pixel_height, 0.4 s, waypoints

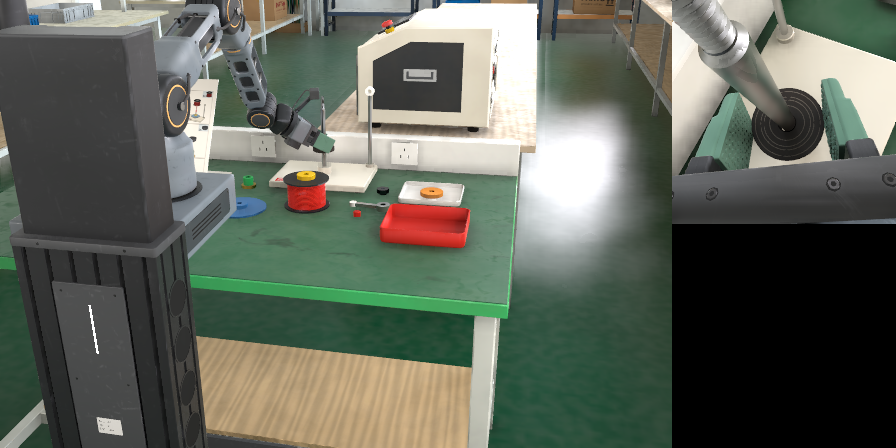R -43 545 1876, 80 53 29, 34 1 -94, 54. Base. Camera 651, -1 38 92, 100 2 0

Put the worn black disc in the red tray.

R323080263500501500496 B500500500
